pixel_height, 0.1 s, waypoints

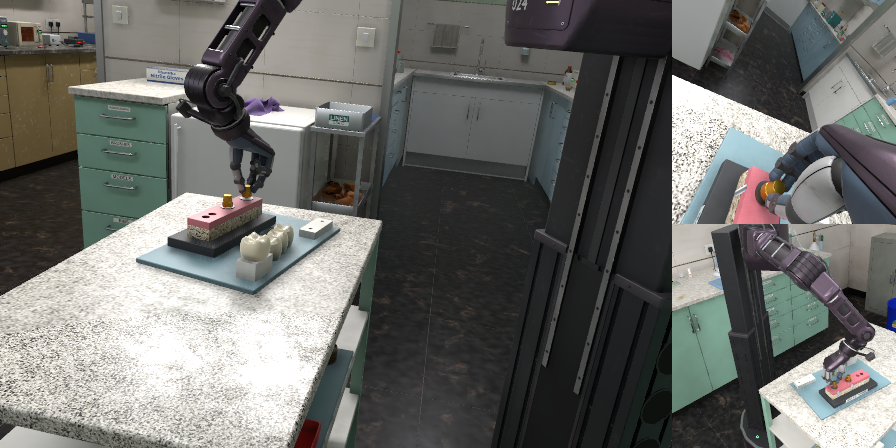R -137 278 978, -1 100 -2, 65 2 76, 8, tips 12 28 104, 20 49 105, 5 49 105, -8 34 53, -18 33 48. Base. Camera 360, 3 32 95, 100 -8 0

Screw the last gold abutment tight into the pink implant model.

R246185082500552500492t502513496i499495498m500492496r500500498l500500499 B501500500
